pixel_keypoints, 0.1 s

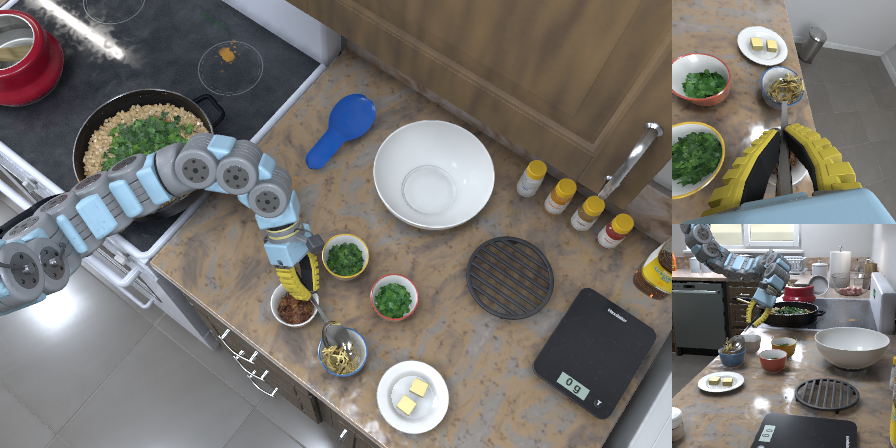R -54 132 1309, 27 85 45, -51 52 -69, 3. Base. Camera 1375, -1 -38 -92

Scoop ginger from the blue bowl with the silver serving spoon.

R451523501473597498469606502
